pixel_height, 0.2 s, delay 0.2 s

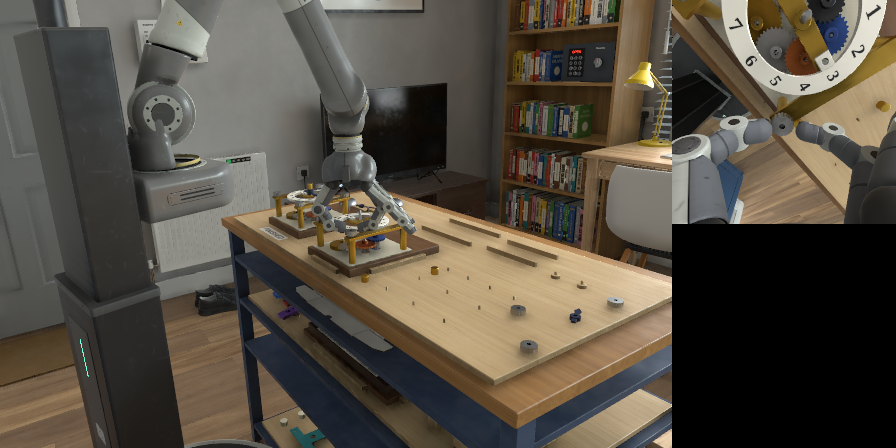R 17 352 1077, 0 100 0, 99 0 -12, 24, tips 0 -25 158, 30 122 159, 0 22 160, -30 125 157. Base. Camera 461, -1 30 95, 100 5 0

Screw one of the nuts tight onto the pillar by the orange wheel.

R350229110500502501491t500505500i500503497m500495500r500499501 B500500500
